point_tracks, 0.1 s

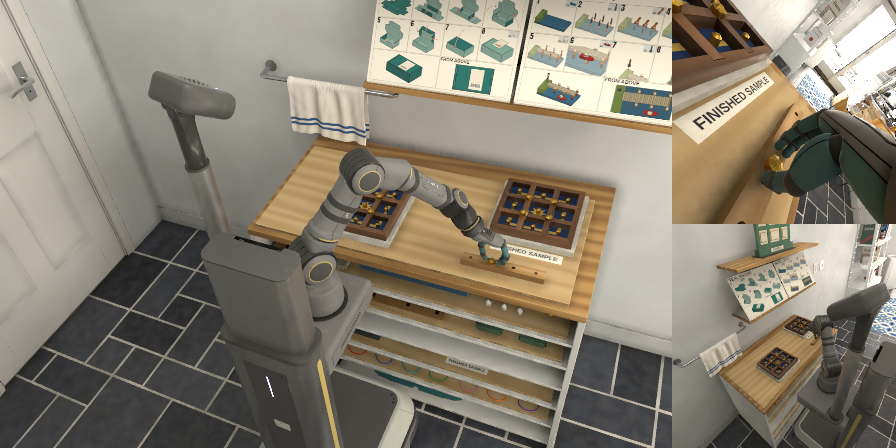R 433 95 1729, 15 73 66, 89 19 -40, 28, tips 12 19 104, 18 60 106, 4 59 105. Base. Camera 1341, -11 -72 -68
0: (492.7, 225.5, 1.650)
1: (483.2, 255.5, 1.739)
2: (500.5, 259.1, 1.720)
3: (0.012, 0.019, 0.104)
4: (0.018, 0.060, 0.106)
5: (0.004, 0.059, 0.105)
base: (0.000, 0.000, 0.000)

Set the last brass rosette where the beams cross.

0: (492.5, 226.4, 1.652)
1: (483.0, 256.3, 1.741)
2: (500.3, 259.9, 1.722)
4: (0.018, 0.059, 0.106)
5: (0.004, 0.060, 0.105)
